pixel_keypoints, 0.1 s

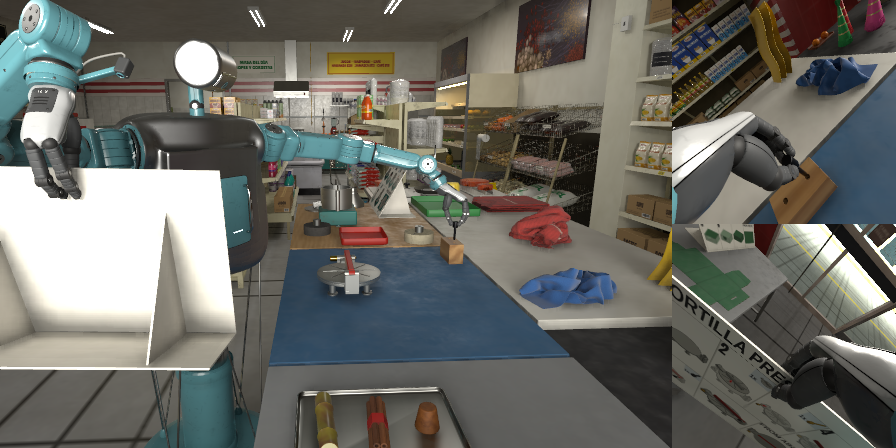R -375 -50 651, 1 87 49, 1 49 -87, 0, tips 14 40 124, 24 52 125, 6 52 125. L 413 -6 1605, -1 100 9, -99 -3 14, 11, tips 15 -35 124, 24 -60 125, 7 -61 125. Base. Camera 504, -1 -97 -23

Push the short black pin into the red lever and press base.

R208318500240439503231450497t507536480i495482490m499481488 L618440499615492498621492499t501485495i498508498m500508497 B500500500
